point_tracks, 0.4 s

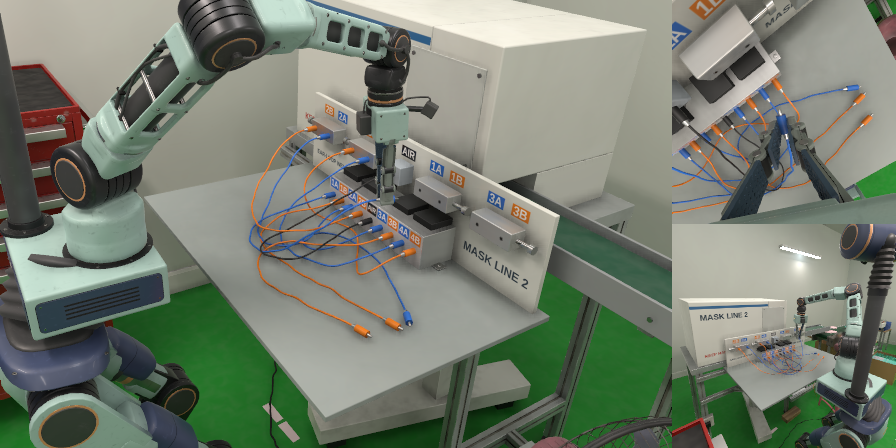R 95 -61 1205, 4 87 50, 21 48 -85, 12. Base. Camera 696, 5 -88 -48
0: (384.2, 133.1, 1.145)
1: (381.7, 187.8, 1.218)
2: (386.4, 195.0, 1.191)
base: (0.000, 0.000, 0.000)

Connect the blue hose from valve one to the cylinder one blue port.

0: (399.2, 128.6, 1.205)
1: (395.4, 181.8, 1.275)
2: (400.9, 185.7, 1.259)
